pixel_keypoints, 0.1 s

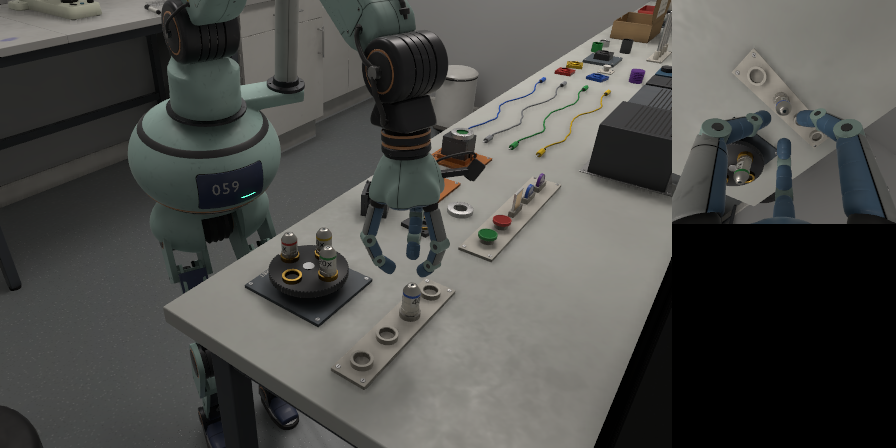R 96 48 744, 7 90 43, -34 42 -84, 35, tips 0 -25 146, 22 12 146, -22 13 147. Base. Camera 529, 0 -85 -53

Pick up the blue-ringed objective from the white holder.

R580439490576545503573578503t500500500i500499500m500500500 B500500500
